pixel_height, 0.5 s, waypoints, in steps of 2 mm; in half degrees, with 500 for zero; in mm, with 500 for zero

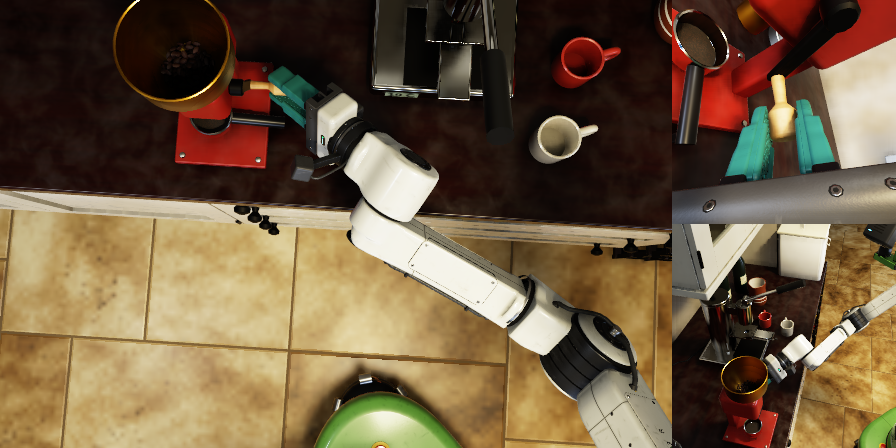R -79 898 263, -71 30 64, 4 -89 46, 24. Camera 1891, 0 100 8, 100 0 0

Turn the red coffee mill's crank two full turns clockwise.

R275138515500499499476
